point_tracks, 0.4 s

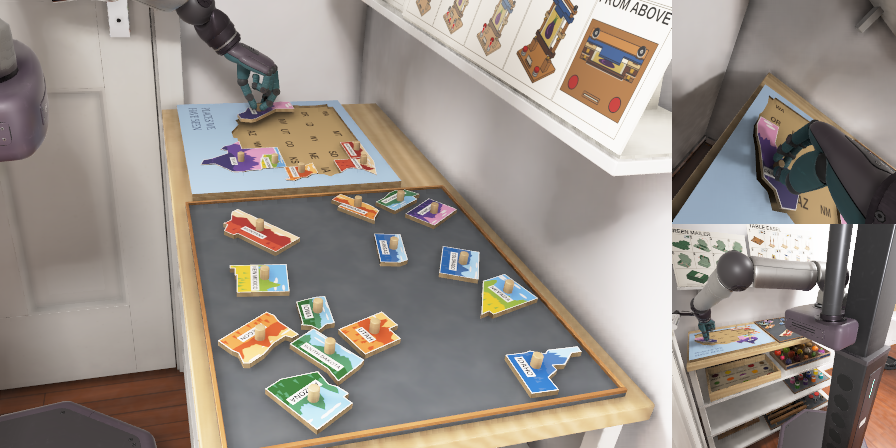R -162 -256 1373, -1 87 50, 99 -7 15, 3, tips 15 36 124, 24 55 126, 7 54 126, -10 43 56, -22 41 51. Base. Camera 511, 6 -87 -49
0: (255.4, 45.0, 1.313)
1: (252.5, 102.3, 1.371)
2: (263.7, 101.8, 1.375)
3: (0.015, 0.036, 0.124)
4: (0.024, 0.055, 0.126)
5: (0.007, 0.054, 0.126)
6: (-0.010, 0.043, 0.056)
7: (-0.022, 0.041, 0.051)
base: (0.000, 0.000, 0.000)

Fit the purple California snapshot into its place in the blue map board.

0: (252.5, 48.1, 1.316)
1: (253.2, 105.1, 1.375)
2: (262.6, 104.4, 1.377)
3: (0.016, 0.046, 0.121)
4: (0.023, 0.049, 0.124)
5: (0.006, 0.050, 0.124)
6: (-0.010, 0.044, 0.055)
